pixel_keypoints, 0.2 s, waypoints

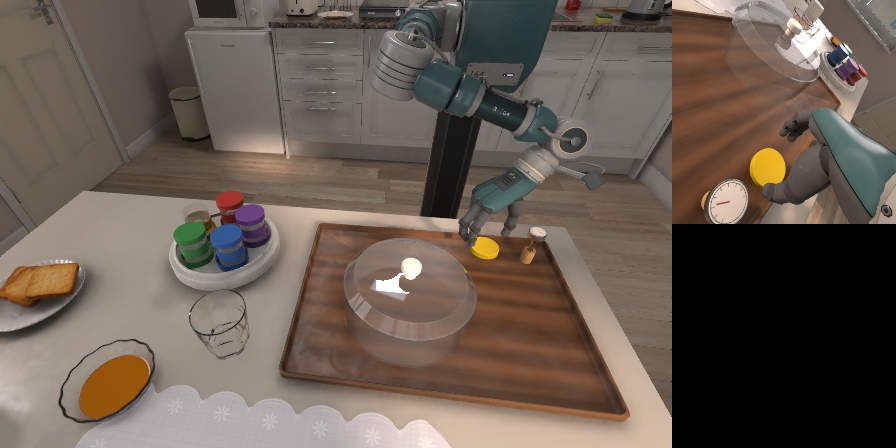R 312 22 716, 0 78 63, -97 16 -20, 68, tips 15 5 125, 24 88 125, 6 88 125, -10 40 66, -21 39 59. Base. Camera 529, -2 -77 -63

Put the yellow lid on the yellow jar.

R671443504673510504633522503t500500500i500500500m500500500r500500499l499500500 B500500500
